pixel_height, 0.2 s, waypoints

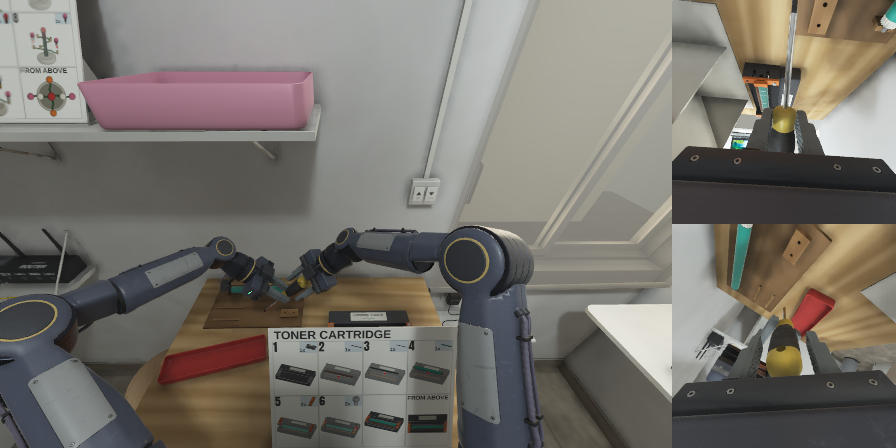R -115 556 453, -71 71 -2, 47 45 -76, 52. L -148 584 452, 68 74 1, -1 0 100, 27. Base. Camera 765, 0 59 81, 100 0 0

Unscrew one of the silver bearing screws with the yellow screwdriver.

R295286209500500500463 L285293180500500501490 B500500500
